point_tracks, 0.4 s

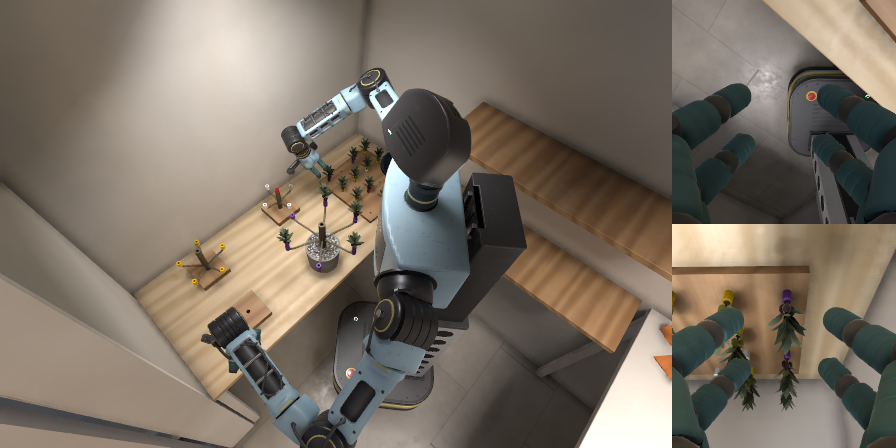R -77 -214 1402, 28 28 92, -71 -59 39, 47, tips 19 -32 131, 19 31 131, -19 31 131, -19 -31 131. L -233 346 977, -1 56 83, 11 -83 55, 39, tips 19 27 131, 19 -28 131, -19 -28 131, -19 28 131. Base. Camera 1201, 1 -56 -83
0: (303.5, 152.6, 1.291)
1: (320.8, 171.5, 1.389)
2: (308.8, 162.3, 1.415)
3: (0.019, -0.032, 0.131)
4: (0.019, 0.031, 0.131)
5: (-0.019, 0.031, 0.131)
6: (-0.019, -0.031, 0.131)
10: (237.8, 340.2, 0.877)
11: (250.0, 342.2, 0.993)
12: (244.7, 364.9, 0.961)
13: (0.019, 0.027, 0.131)
14: (0.019, -0.028, 0.131)
15: (-0.019, -0.028, 0.131)
16: (-0.019, 0.028, 0.131)
base: (0.000, 0.000, 0.000)

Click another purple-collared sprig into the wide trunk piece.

0: (307.5, 150.9, 1.309)
1: (324.7, 169.0, 1.407)
2: (312.7, 159.9, 1.432)
10: (237.7, 340.2, 0.877)
11: (250.0, 342.3, 0.993)
12: (244.7, 365.0, 0.961)
13: (0.019, 0.028, 0.131)
14: (0.019, -0.028, 0.132)
15: (-0.019, -0.028, 0.132)
